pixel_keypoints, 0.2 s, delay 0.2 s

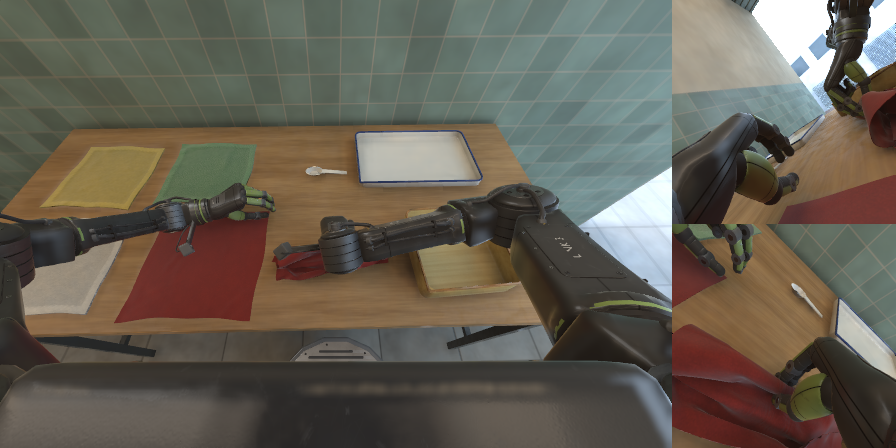R -13 58 624, 1 52 85, -7 -85 52, 0, tips 13 35 125, 25 48 125, 6 52 126, -10 43 56, -22 42 51. L -184 -36 659, 74 15 66, -60 59 54, 20, tips 15 -29 124, 24 -64 125, 6 -64 125, -10 -40 66, -21 -39 59. Base. Head 0 57. Camera 585, 0 -54 -84

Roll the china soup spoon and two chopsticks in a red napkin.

R493496497494544490494524506t502489500i501518503m500518501r500498506l501498503 L384465500427486503435471497t500501501i500499500m500500500r500500500l500500500 B500500500
